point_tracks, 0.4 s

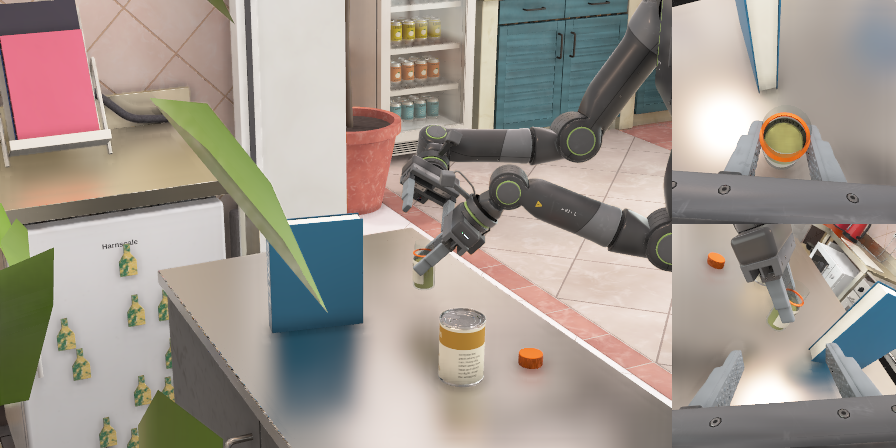R 173 -17 2110, -13 69 -71, -85 -45 -28, 78. L 155 69 1991, -69 64 33, 13 -34 93, 39. Camera 1728, -1 -94 -35
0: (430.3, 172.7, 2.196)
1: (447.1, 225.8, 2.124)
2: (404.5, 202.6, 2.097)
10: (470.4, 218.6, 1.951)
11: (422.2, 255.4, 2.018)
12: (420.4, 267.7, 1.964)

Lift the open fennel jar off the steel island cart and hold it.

0: (440.4, 201.0, 2.219)
1: (452.9, 236.5, 2.111)
2: (403.2, 223.6, 2.128)
10: (466.4, 203.6, 2.000)
11: (423.0, 239.4, 2.070)
12: (419.3, 243.0, 2.053)
